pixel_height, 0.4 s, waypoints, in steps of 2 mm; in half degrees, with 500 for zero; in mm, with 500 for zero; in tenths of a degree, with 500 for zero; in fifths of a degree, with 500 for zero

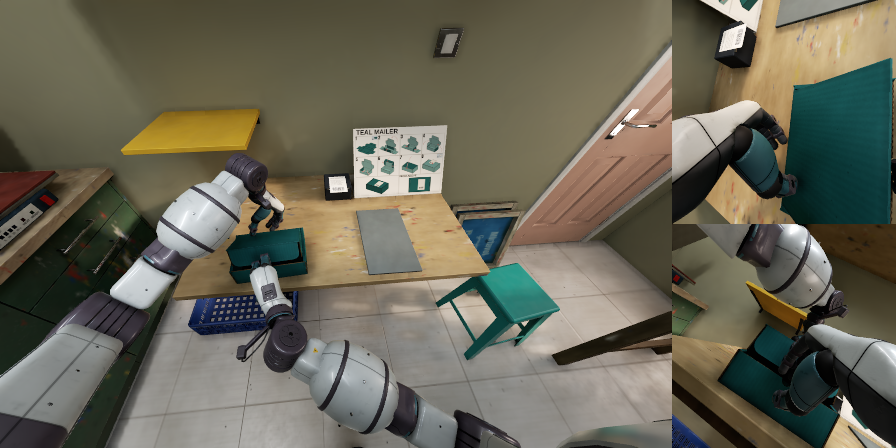R -219 612 360, -26 69 68, -25 -73 64, 30, tips 22 33 153, 30 83 155, 6 82 154. L -261 594 534, -44 87 -23, -52 -46 -72, 59, tips 20 -19 153, 29 -98 154, 6 -98 154. Base. Head -4 47. Camera 1489, 0 73 68, 100 0 0

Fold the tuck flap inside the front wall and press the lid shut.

R264271441501500500505t500499500i500500500m500510502 L262231440507499494485t507494501i500501500m500499500 B500500500
